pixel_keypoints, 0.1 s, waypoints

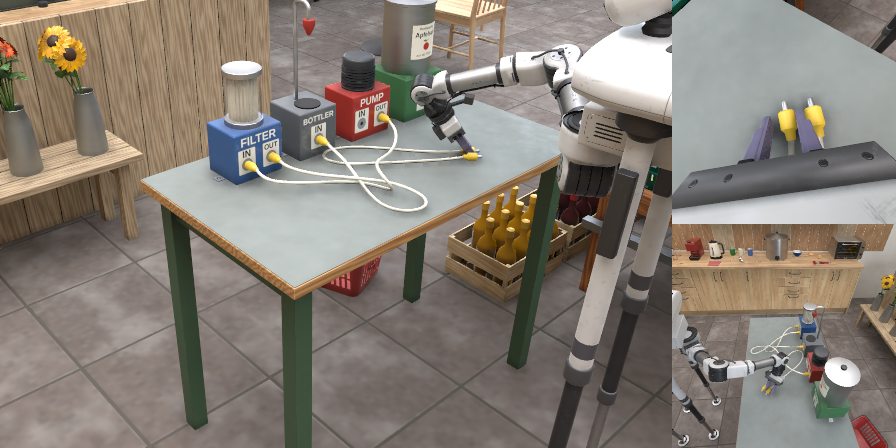R 366 -207 2046, 61 65 45, 9 51 -86, 32. Camera 894, 2 -85 -52

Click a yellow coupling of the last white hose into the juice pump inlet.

R607340500629385493631390507
